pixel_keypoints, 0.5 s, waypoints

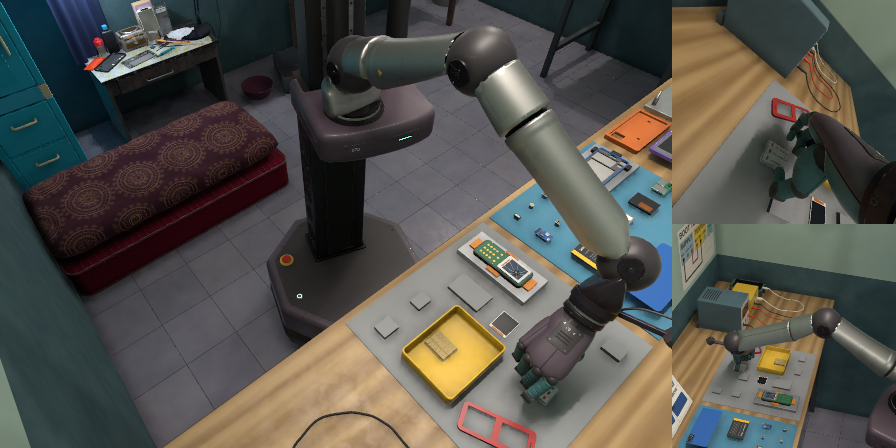R 326 253 739, 2 65 76, -77 49 -40, 28, tips 16 17 108, 16 76 108, 6 43 74, -10 40 66, -21 39 59. Base. Camera 1550, -2 -65 -76

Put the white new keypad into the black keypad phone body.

R728697517711730516691761514t500499499i500502499m499500500r500500501l500500501 B500500500
